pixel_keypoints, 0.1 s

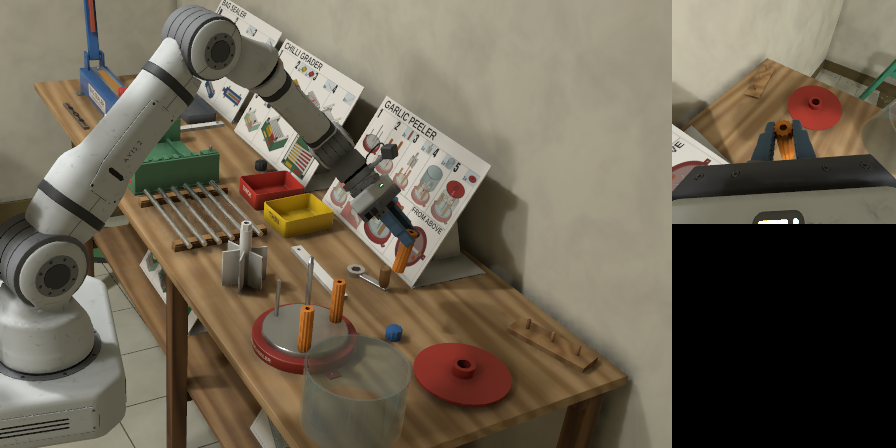R 137 23 1572, 65 76 1, -38 34 -86, 22. Camera 933, 9 -88 -47

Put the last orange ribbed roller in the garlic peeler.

R500438499545508491541514503
